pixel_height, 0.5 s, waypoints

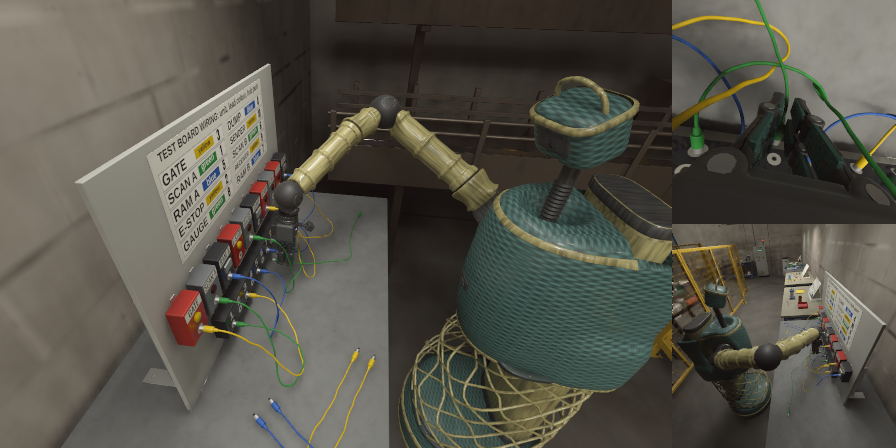R -150 734 822, -9 99 -11, -12 -12 -99, 12. Base. Camera 831, 1 58 81, 100 -2 0

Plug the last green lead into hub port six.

R276258100500500500494 B500500500
